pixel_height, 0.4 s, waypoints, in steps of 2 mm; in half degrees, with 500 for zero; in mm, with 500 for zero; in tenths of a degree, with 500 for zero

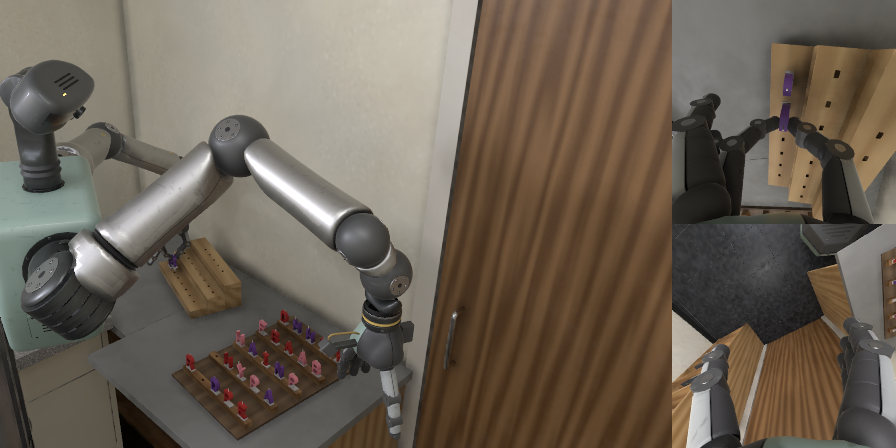R 97 709 782, 0 100 0, -40 0 92, 126, tips 0 -75 145, 23 74 147, 0 74 147, -23 74 147. L -475 1050 1782, -7 100 -5, 86 9 51, 5, tips 0 12 144, 23 -77 145, 0 -11 146, -23 -84 143. Base. Camera 2006, 2 45 89, 100 -5 0

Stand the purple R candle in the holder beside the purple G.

R372395649500500500500 L173256474500500500495t500492497i500500500m500514494r500496497 B500500500
